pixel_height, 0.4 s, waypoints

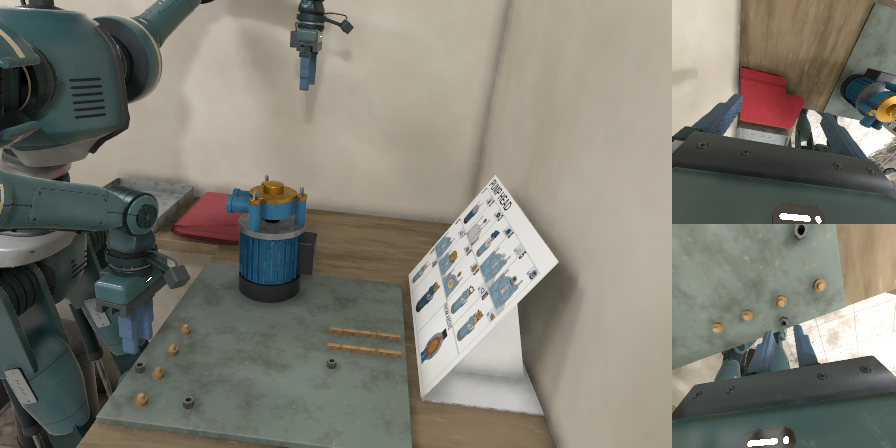R -263 480 660, 0 100 0, -24 0 -97, 27. L -56 157 1281, 0 100 0, -8 0 -100, 110. Base. Camera 553, 3 38 93, 100 -8 0

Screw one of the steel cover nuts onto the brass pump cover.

R139362027500502501500 L307081396 B500500500
